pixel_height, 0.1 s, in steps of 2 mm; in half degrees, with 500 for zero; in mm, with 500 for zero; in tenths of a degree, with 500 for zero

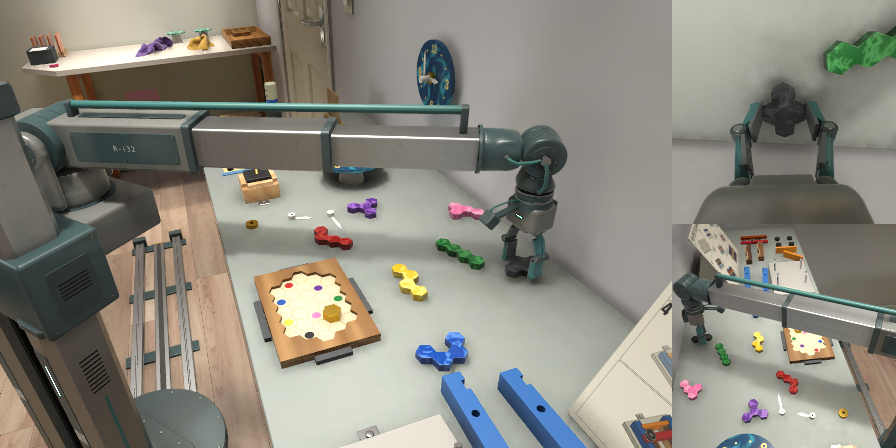R 326 556 761, 0 100 0, -43 0 90, 56. Base. Camera 1497, -3 51 86, 100 5 0

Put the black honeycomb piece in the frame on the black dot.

R518251483500500500490 B500500500
